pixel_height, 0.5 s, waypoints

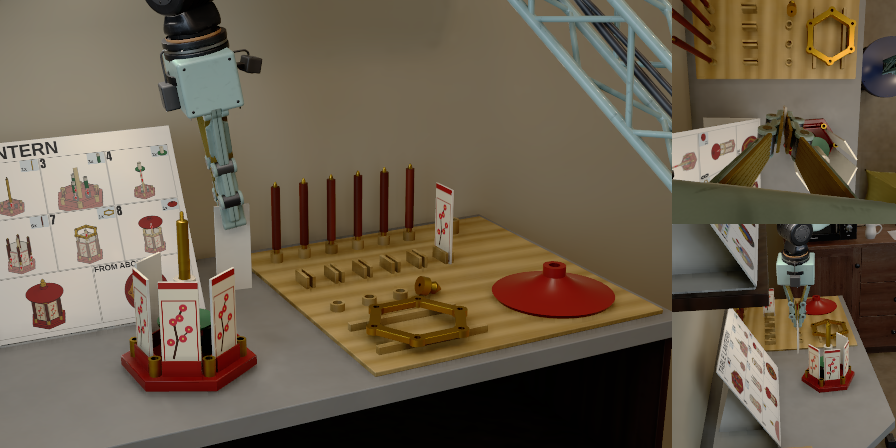R -153 490 1541, 16 99 7, 31 1 -95, 2. Camera 675, 0 31 95, 100 0 0

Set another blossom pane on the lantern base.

R188236168498536501498
